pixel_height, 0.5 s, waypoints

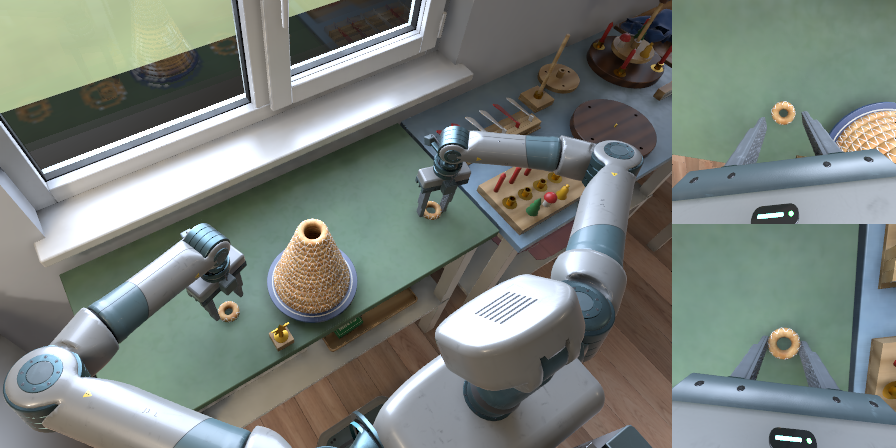R 313 1114 795, 0 100 -1, 96 0 29, 58. L -214 1074 482, 0 100 0, 61 0 79, 66. Base. Camera 1131, 3 83 55, 100 -4 0

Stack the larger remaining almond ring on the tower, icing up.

R422202083500500500497 L226302057500500500500 B500500500
